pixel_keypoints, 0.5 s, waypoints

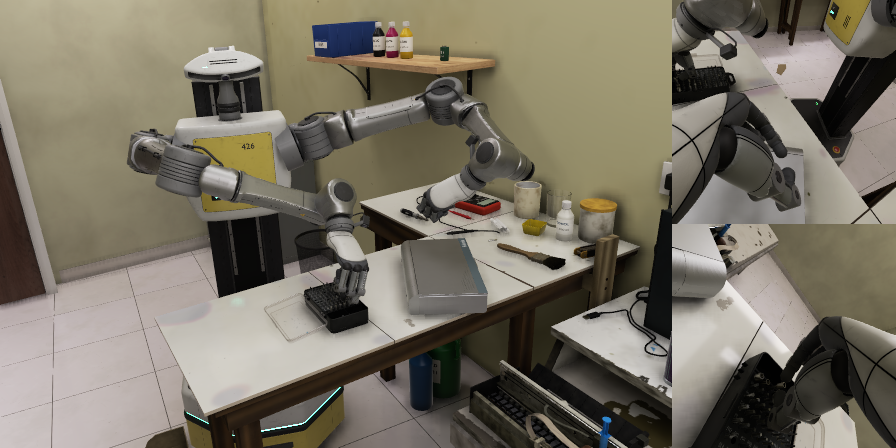R 22 167 1231, -20 97 17, 44 24 -87, 4, tips 17 36 122, 18 66 124, 7 47 77, -11 44 69. L 254 -33 1428, 2 45 89, 93 -33 15, 5, tips 17 -35 122, 18 -67 124, 7 -46 80, -11 -43 71. Base. Camera 649, -6 -93 -36

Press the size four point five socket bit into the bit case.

R515521487505595497512603492t500500500i500500500m500500502r500500502 L605443500601478500595481500t500500500i500501500m500500500r500500500 B500500500
